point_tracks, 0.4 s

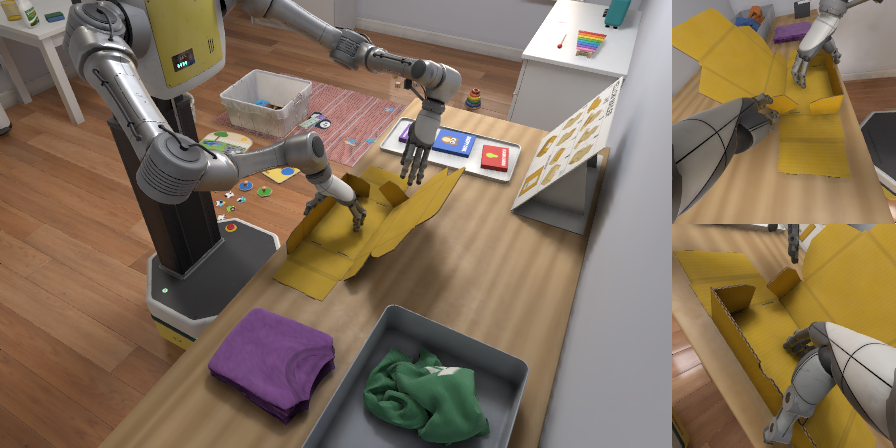R -8 -19 1260, -21 70 69, 97 22 7, 104, tips 8 -20 128, 26 112 133, 6 116 131, -11 115 131. L 197 -195 1361, -33 54 77, 11 -79 60, 39, tips 30 -104 101, 29 -155 104, 5 -166 110, -19 -157 105. Base. Camera 1633, 0 -73 -68
0: (342.0, 182.0, 1.178)
1: (309.7, 210.7, 1.255)
2: (354.5, 220.9, 1.265)
3: (0.008, -0.020, 0.128)
4: (0.026, 0.112, 0.133)
5: (0.006, 0.116, 0.131)
6: (-0.011, 0.115, 0.131)
10: (422.6, 126.6, 1.268)
11: (403.3, 148.5, 1.379)
12: (402.8, 163.0, 1.343)
13: (0.030, -0.104, 0.101)
14: (0.029, -0.155, 0.104)
15: (0.005, -0.166, 0.110)
16: (-0.019, -0.157, 0.105)
base: (0.000, 0.000, 0.000)

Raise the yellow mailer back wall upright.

0: (343.5, 187.7, 1.186)
1: (308.9, 214.1, 1.260)
2: (352.7, 226.6, 1.274)
3: (0.008, -0.019, 0.128)
4: (0.025, 0.119, 0.131)
5: (0.006, 0.119, 0.132)
10: (426.0, 127.9, 1.290)
11: (400.2, 149.8, 1.391)
12: (402.6, 163.8, 1.354)
13: (0.030, -0.105, 0.101)
14: (0.030, -0.155, 0.105)
